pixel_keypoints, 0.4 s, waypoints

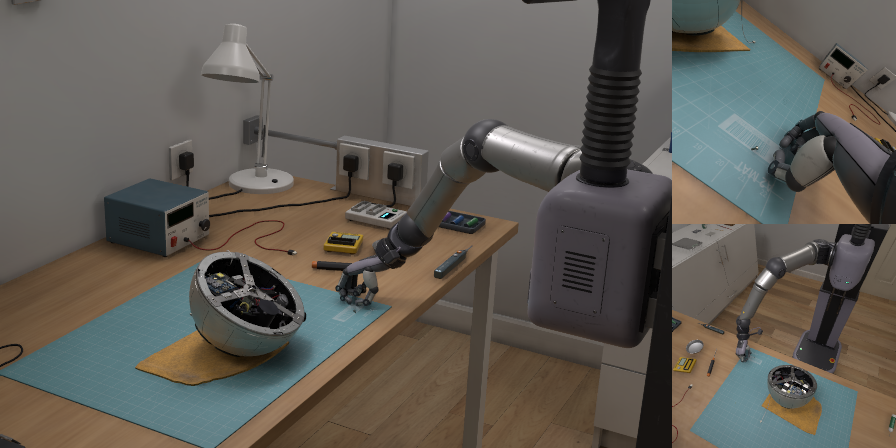R 35 162 2088, -17 98 10, -86 -20 47, 1, tips 15 30 90, 15 49 91, 5 36 61, -8 34 55. Camera 1643, 2 -93 -36

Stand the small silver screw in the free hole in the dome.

R526531499523623497511619498t500497500i500503500m500500500r500500501
